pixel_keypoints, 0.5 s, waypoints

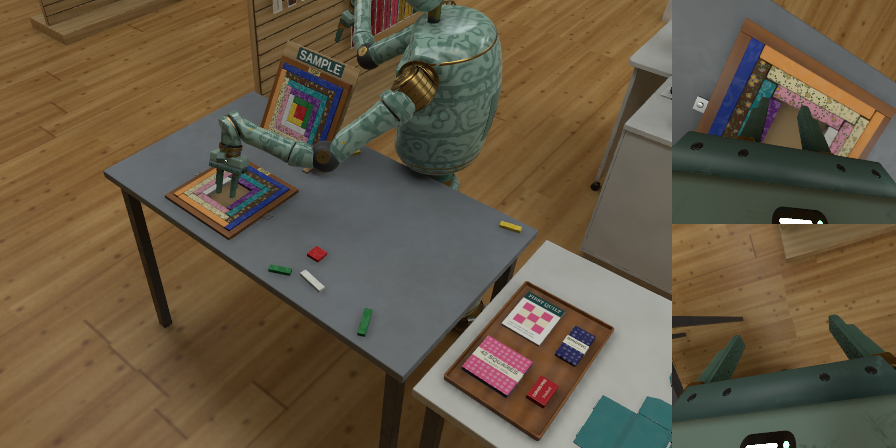R 48 -772 2584, -26 50 83, 69 -51 52, 110. L -338 -100 1955, -17 91 38, -90 -30 31, 38. Base. Camera 1313, 0 -74 -67

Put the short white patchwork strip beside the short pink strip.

R519182500 L411446427405498437425497447 B500500500
